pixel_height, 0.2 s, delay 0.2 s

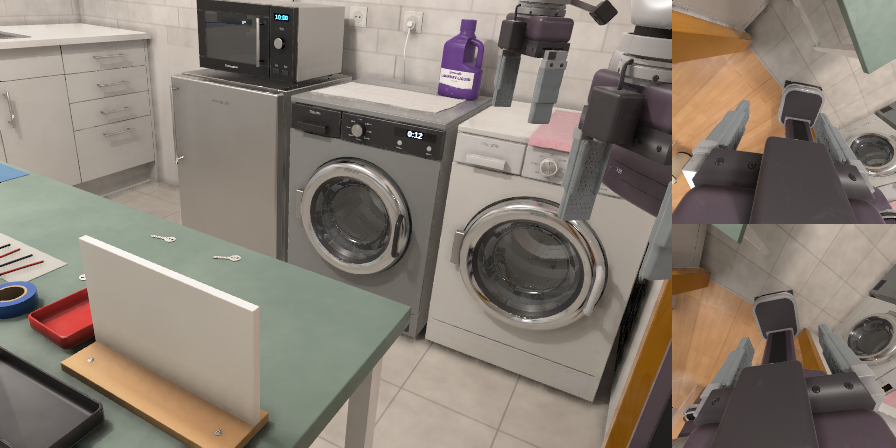R 276 149 759, -1 100 0, -21 0 98, 94. L 240 173 386, -1 100 0, -21 0 98, 94. Base. Camera 418, 2 42 91, 100 -6 0

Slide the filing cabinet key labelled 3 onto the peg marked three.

R513107266500500499500 L603235241500500499500 B594492552
